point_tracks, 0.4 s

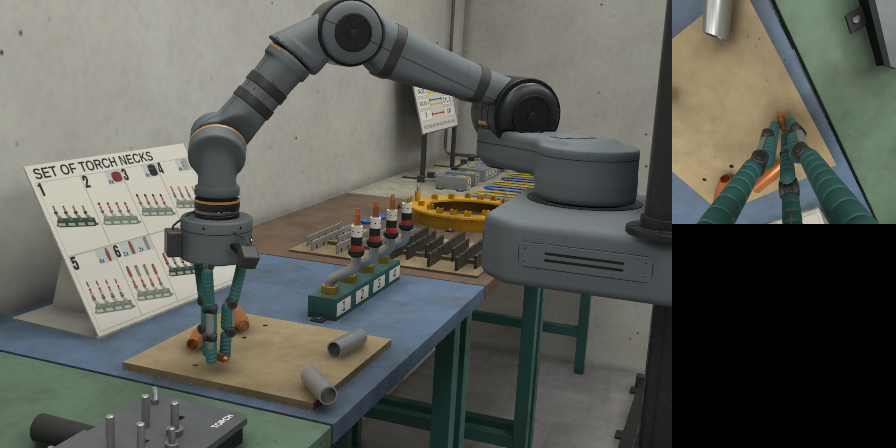R -175 182 1281, -4 98 21, -20 20 -96, 14. Base. Camera 475, 3 -98 -21
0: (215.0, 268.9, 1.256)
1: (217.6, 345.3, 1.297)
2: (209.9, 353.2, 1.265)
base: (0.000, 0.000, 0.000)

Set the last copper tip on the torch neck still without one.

0: (215.6, 213.0, 1.240)
1: (217.0, 293.5, 1.275)
2: (212.4, 297.4, 1.256)
